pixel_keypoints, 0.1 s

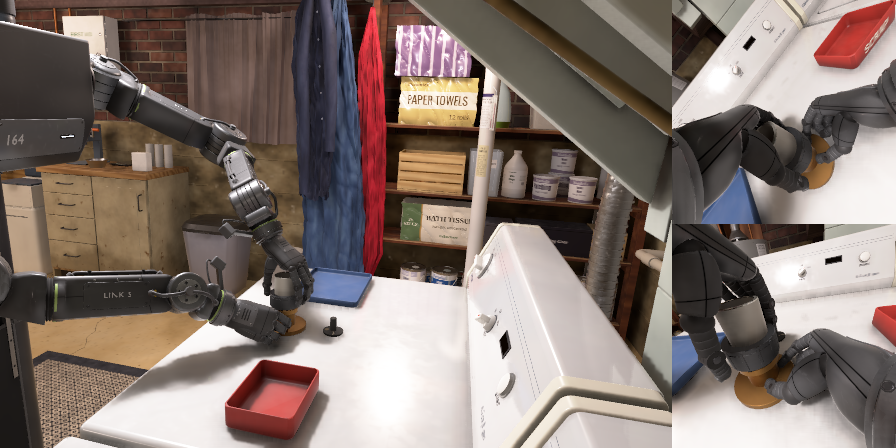R -114 199 910, 33 46 83, 90 11 -42, 11, tips 19 22 103, 17 56 103, 5 36 61, -8 34 54, -18 33 49. L -104 142 920, -5 97 25, -86 -17 48, 66, tips 13 0 105, 18 -78 105, 3 -79 105, -11 -79 102, -23 -80 90. Base. Camera 424, 3 -97 -23

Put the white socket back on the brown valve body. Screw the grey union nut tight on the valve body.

R413631506433657507449663504t494496501i497505502m500500500r500500499l500500500 L450517501430603478469605522t500497500i500505500m500505500r500506500l500503501 B500500500
